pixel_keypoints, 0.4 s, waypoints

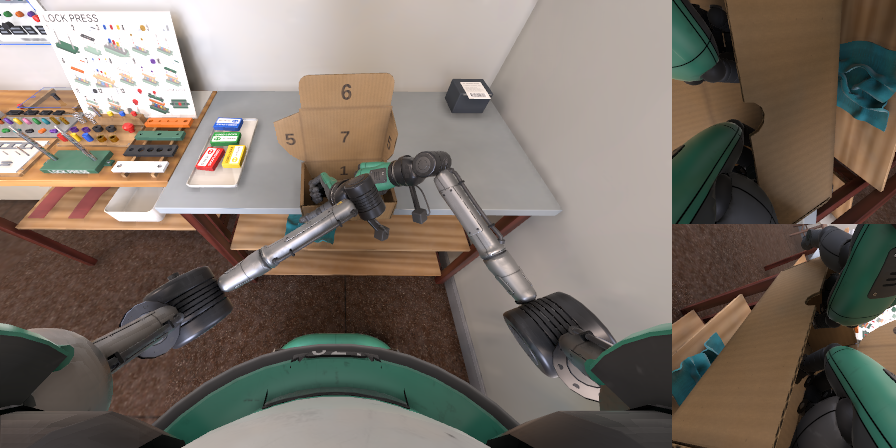R 80 -91 632, -3 5 100, -100 3 -3, 44, tips 17 5 125, 17 85 126, 6 43 74, -10 41 67, -21 39 59. L -66 -42 574, -77 32 55, -24 66 -72, 49, tips 15 -3 125, 14 -91 125, 6 -44 74, -10 -41 66, -21 -39 60. Base. Head 0 52. Camera 1305, 0 -53 -85

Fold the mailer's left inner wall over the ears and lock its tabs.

R537440522542454517517456518t501491499i499502499m500500500r499500500l500500500 L505445507465485509470465493t500499500i498506500m500500500r500500500l500500500 B500500500 E499499
